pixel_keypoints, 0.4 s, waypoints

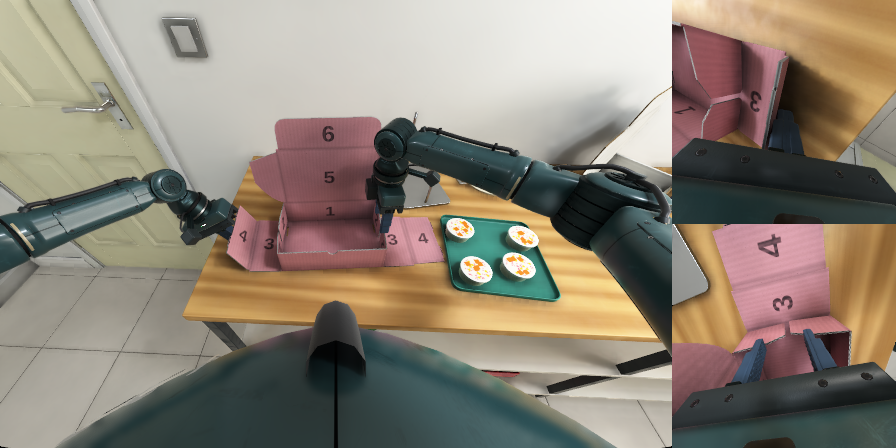R 110 -13 617, 2 66 75, 6 75 -66, 53. L -235 44 640, 47 56 68, -88 35 33, 0. Base. Head 0 49. Camera 535, 0 -66 -75

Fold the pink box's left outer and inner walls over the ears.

R551438520542478519547514511 L364476425401514459412507451 B500500500
